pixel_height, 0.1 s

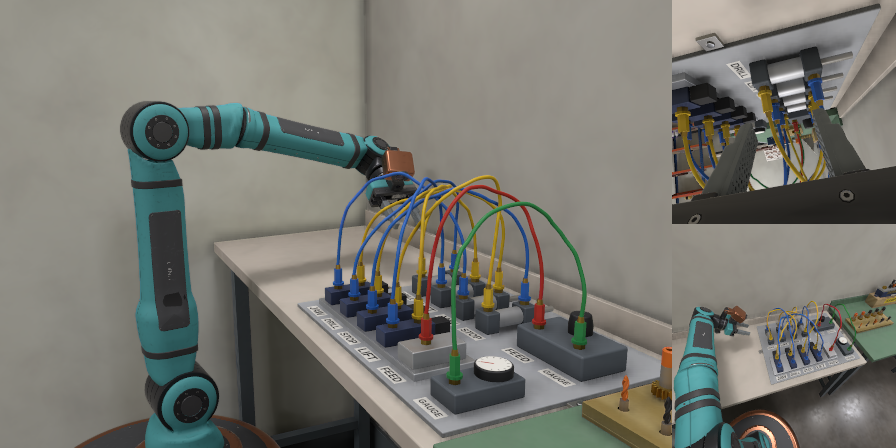R 157 310 1450, 31 60 -73, 92 -1 39, 50. Camera 453, 0 21 98, 100 2 0

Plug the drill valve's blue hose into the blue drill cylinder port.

R400217149504500502500
